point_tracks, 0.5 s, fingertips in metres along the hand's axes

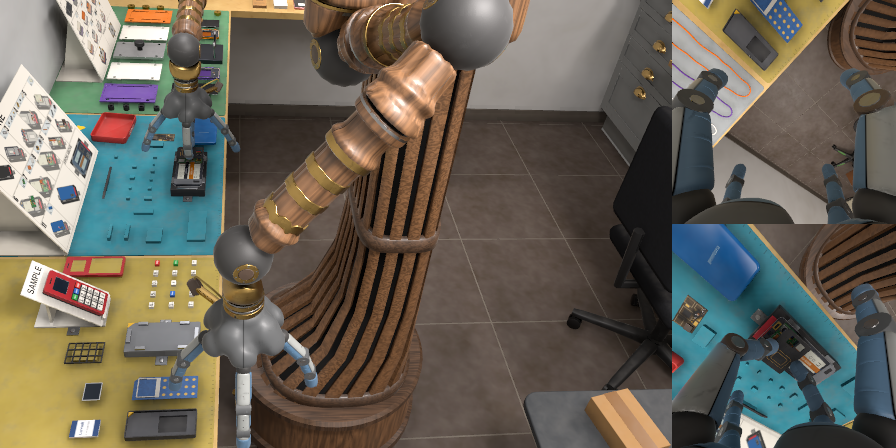R -393 -206 1812, -9 76 64, 10 65 -76, 32, tips 0 -25 179, 123 0 174, 0 27 179, -116 0 177. L -150 256 1103, -9 76 64, -9 -65 75, 195, tips 0 110 179, 110 0 179, 0 -110 179, -110 0 179. Base. Camera 1937, 9 -76 -64
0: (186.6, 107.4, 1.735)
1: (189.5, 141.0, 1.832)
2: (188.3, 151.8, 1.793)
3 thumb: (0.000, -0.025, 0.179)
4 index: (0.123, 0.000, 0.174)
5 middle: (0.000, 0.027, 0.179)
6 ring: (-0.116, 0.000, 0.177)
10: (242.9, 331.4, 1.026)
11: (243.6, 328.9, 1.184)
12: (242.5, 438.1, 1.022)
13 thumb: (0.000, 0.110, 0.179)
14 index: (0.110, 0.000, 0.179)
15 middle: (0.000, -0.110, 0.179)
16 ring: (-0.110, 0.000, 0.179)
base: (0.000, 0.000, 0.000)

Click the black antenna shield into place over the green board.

0: (186.2, 105.0, 1.745)
1: (189.0, 140.0, 1.836)
2: (188.1, 147.6, 1.808)
3 thumb: (0.000, -0.011, 0.171)
4 index: (0.115, 0.000, 0.177)
5 middle: (0.000, 0.005, 0.168)
6 ring: (-0.115, 0.000, 0.177)
10: (242.7, 331.7, 1.026)
11: (243.5, 329.3, 1.184)
12: (242.4, 438.4, 1.022)
